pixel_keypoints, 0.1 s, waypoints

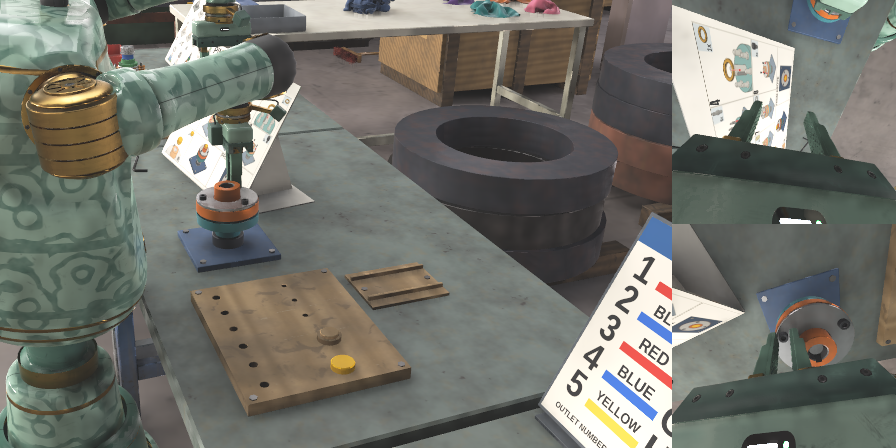R -194 -84 1505, -4 90 43, 35 41 -84, 17. L -230 -293 1615, 0 94 35, -92 13 -36, 59. Base. Camera 683, 4 -90 -43

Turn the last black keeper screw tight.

R397343501397429496399435505 L385196500
